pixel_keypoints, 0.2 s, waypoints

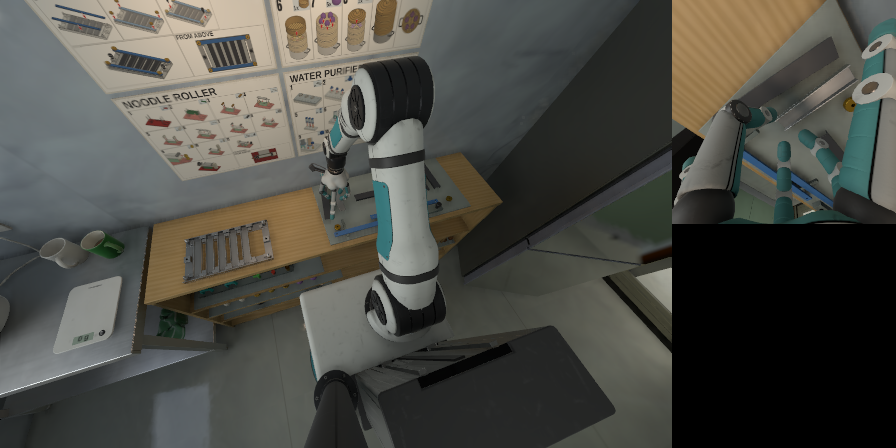R -3 -120 933, -1 51 86, 98 -18 12, 38, tips 0 -27 147, 112 -37 130, 16 22 147, -16 22 147, -113 -37 129. Base. Camera 1631, 0 -51 -86

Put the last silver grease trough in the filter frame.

R505423508499455507509451507t500500500i500500500m500500500r500500500l500500500 B500500500
